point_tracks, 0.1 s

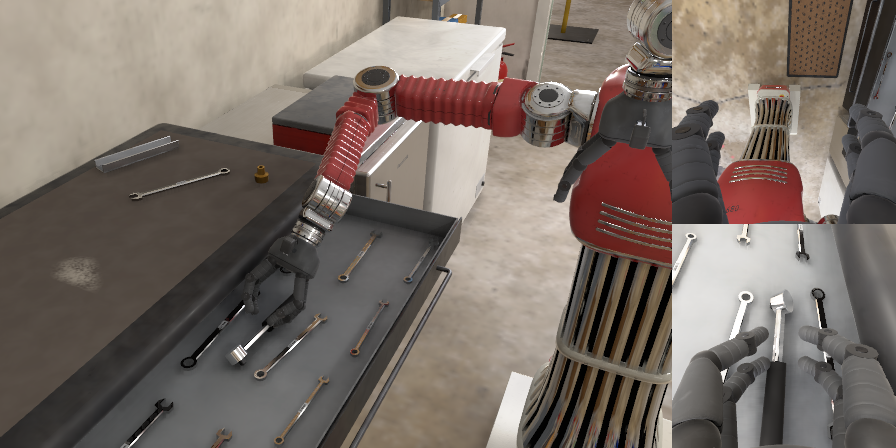R -129 161 1135, -48 87 -13, -87 -44 22, 29, tips 18 -23 147, 18 23 147, -18 23 146, -18 -23 147. L 385 -34 851, 1 85 52, -90 -23 37, 126, tips 18 74 147, 18 -74 147, -18 -74 147, -18 74 147. Camera 1558, 0 -85 -52
0: (295.6, 253.7, 1.151)
1: (275.1, 318.3, 1.130)
2: (252.0, 305.4, 1.140)
3: (0.018, -0.023, 0.147)
4: (0.018, 0.023, 0.147)
5: (-0.018, 0.023, 0.146)
6: (-0.018, -0.023, 0.147)
10: (640.8, 114.6, 0.788)
11: (562.9, 187.0, 0.879)
12: (678.1, 209.7, 0.824)
13: (0.018, 0.074, 0.147)
14: (0.018, -0.074, 0.147)
15: (-0.018, -0.074, 0.147)
16: (-0.018, 0.074, 0.147)

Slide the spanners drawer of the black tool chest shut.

0: (307.2, 250.9, 1.135)
1: (282.8, 315.1, 1.116)
2: (259.9, 300.5, 1.124)
6: (-0.018, -0.022, 0.147)
10: (640.6, 114.9, 0.789)
11: (562.7, 187.3, 0.879)
12: (678.0, 209.9, 0.824)
